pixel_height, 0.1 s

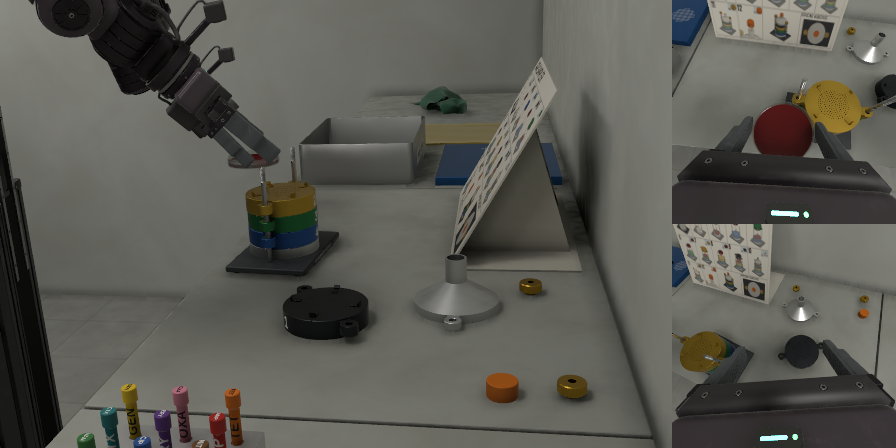R -107 201 1007, 68 71 18, 25 0 -97, 110. L -157 287 1348, 66 74 -10, -15 0 -99, 88. Base. Camera 438, -2 30 95, 100 5 0

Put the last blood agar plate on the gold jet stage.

R259141237 L244152162500516500498 B500500500
